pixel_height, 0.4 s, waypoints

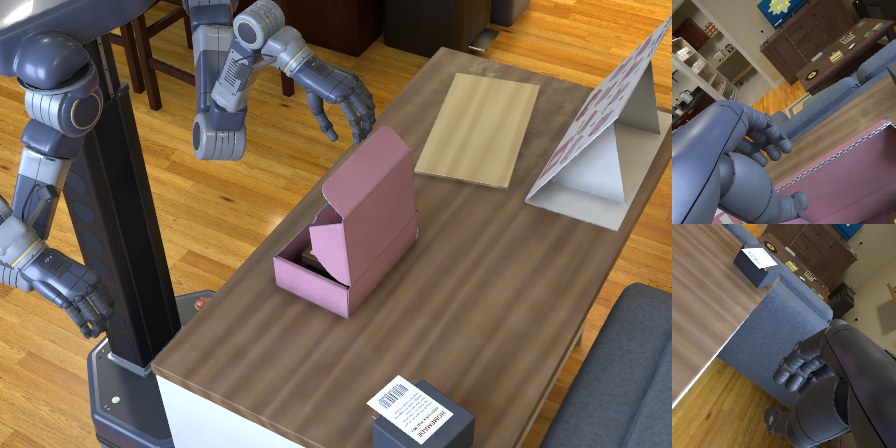R -425 1126 1022, 16 98 -7, 89 -17 -43, 24, tips 15 28 124, 21 66 126, 4 66 125, -13 67 122, -27 69 109. L -25 1012 1324, 28 94 -19, -78 34 52, 40, tips 15 -19 125, 21 -74 125, 4 -74 126, -13 -75 122, -28 -77 109. Base. Camera 1320, -3 68 74, 100 4 0

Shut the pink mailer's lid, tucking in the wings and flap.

R094317194t500500500i500500500m500500500r500500500l500500500 L371145307512500520501t500501500m500500500r500500500
